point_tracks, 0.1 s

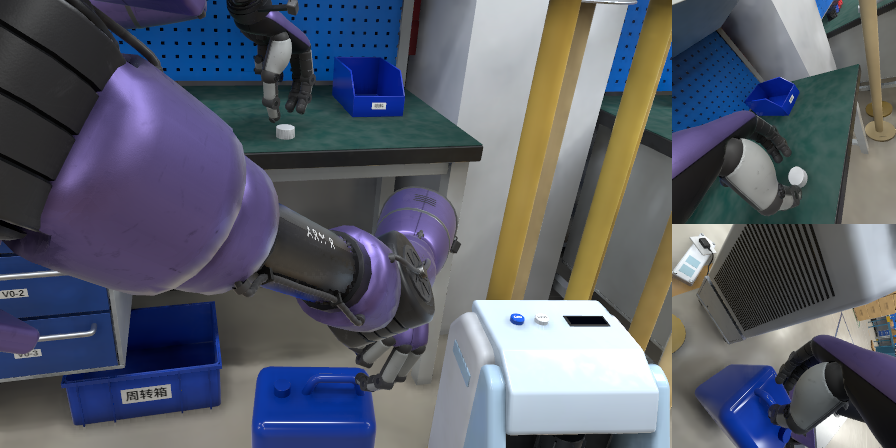R 64 287 1192, -51 68 52, 17 67 -72, 46, tips 26 46 218, 41 118 219, 11 118 219, -17 70 115, -37 68 104. L -119 -274 1346, -5 89 45, -46 38 -80, 66, tips 26 -36 217, 41 -128 219, 11 -128 219, -17 -70 116, -37 -68 104. Camera 1249, 6 -89 -46
0: (398.7, 327.1, 1.130)
1: (362.6, 347.9, 1.216)
2: (369.1, 374.7, 1.169)
3: (0.026, 0.046, 0.218)
4: (0.041, 0.118, 0.219)
5: (0.011, 0.118, 0.219)
6: (-0.017, 0.070, 0.115)
7: (-0.037, 0.068, 0.104)
10: (285.2, 53.7, 1.291)
11: (274.5, 110.2, 1.311)
12: (293.9, 102.2, 1.380)
13: (0.026, -0.036, 0.217)
14: (0.041, -0.128, 0.219)
15: (0.011, -0.128, 0.219)
16: (-0.017, -0.070, 0.116)
17: (-0.037, -0.068, 0.104)

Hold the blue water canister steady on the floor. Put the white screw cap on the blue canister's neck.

0: (393.0, 330.2, 1.137)
1: (357.9, 352.1, 1.221)
2: (363.6, 376.1, 1.179)
3: (0.026, 0.049, 0.218)
4: (0.041, 0.115, 0.219)
5: (0.011, 0.115, 0.219)
6: (-0.017, 0.071, 0.115)
7: (-0.037, 0.069, 0.104)
10: (284.6, 57.7, 1.297)
11: (275.0, 113.5, 1.320)
12: (292.4, 106.1, 1.383)
13: (0.026, -0.040, 0.217)
14: (0.041, -0.123, 0.219)
15: (0.011, -0.125, 0.219)
16: (-0.018, -0.071, 0.115)
17: (-0.036, -0.068, 0.104)
